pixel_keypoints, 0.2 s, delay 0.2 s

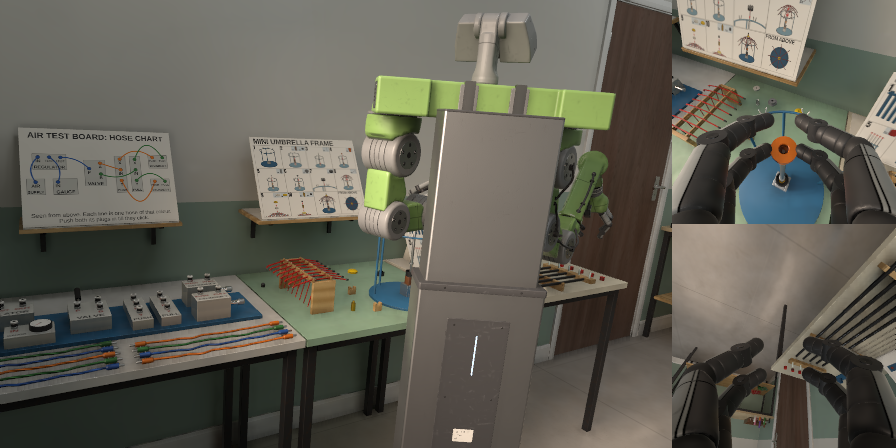R 836 22 1708, 25 81 54, -85 -9 53, 39, tips 18 -28 147, 18 27 146, -18 27 146, -18 -27 146. L 277 -92 1777, -69 40 60, 60 -13 79, 20, tips 19 18 146, 18 -18 146, -18 -19 147, -18 20 147. Base. Camera 639, 7 -97 -22

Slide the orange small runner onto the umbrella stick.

R753463500t500500500i500501501m500501501r500499501 L607445502581467500577468505t500500500i500500500m500520492r500478491 B500500500
